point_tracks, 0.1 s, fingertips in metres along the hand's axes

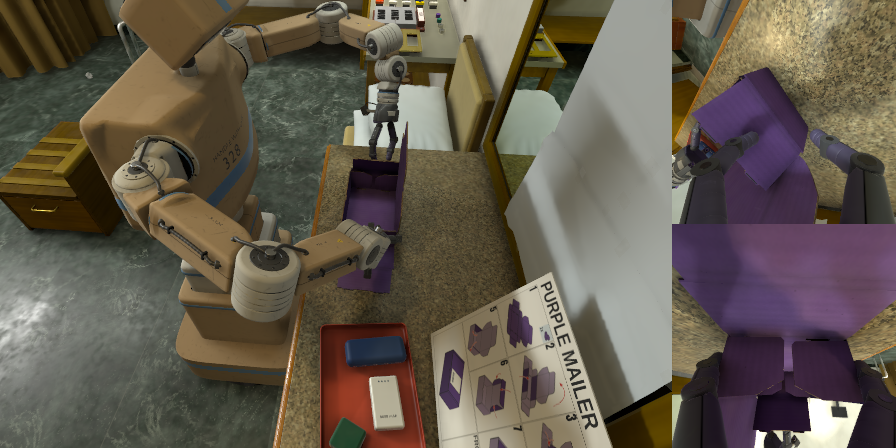R 89 29 981, 10 -7 99, -99 -10 9, 126, tips 0 -75 145, 0 84 140. L 133 -193 1085, -6 94 34, 62 -23 75, 59, tips 0 39 146, 0 -37 147. Base. Camera 785, 0 -66 -75
0: (368.6, 239.3, 0.861)
1: (397.2, 237.0, 0.974)
2: (341.2, 231.2, 0.987)
3 thumb: (0.000, -0.075, 0.145)
4 index: (0.000, 0.084, 0.140)
10: (385.3, 112.9, 1.044)
11: (388.2, 154.7, 1.114)
12: (373.6, 157.4, 1.055)
13 thumb: (0.000, 0.039, 0.146)
14 index: (0.000, -0.037, 0.147)
base: (0.000, 0.000, 0.000)

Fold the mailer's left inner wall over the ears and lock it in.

0: (368.7, 239.1, 0.862)
1: (397.1, 236.8, 0.975)
2: (341.4, 231.0, 0.988)
3 thumb: (0.000, -0.070, 0.147)
4 index: (0.000, 0.076, 0.144)
10: (381.7, 118.0, 1.034)
11: (382.4, 158.5, 1.114)
12: (372.5, 163.7, 1.047)
13 thumb: (0.000, 0.038, 0.146)
14 index: (0.000, -0.039, 0.147)
